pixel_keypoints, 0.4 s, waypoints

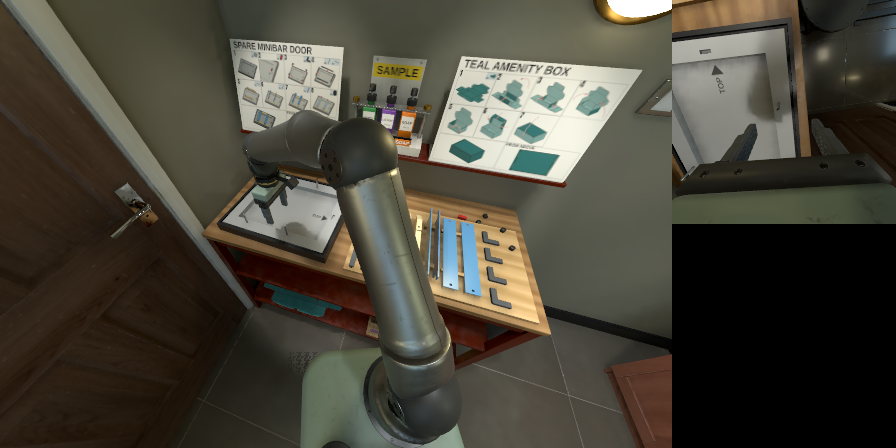R -191 -42 728, 1 66 75, -36 70 -61, 78. Base. Camera 697, 0 -66 -75

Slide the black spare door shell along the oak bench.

R436472610450494594437523601 B500500500
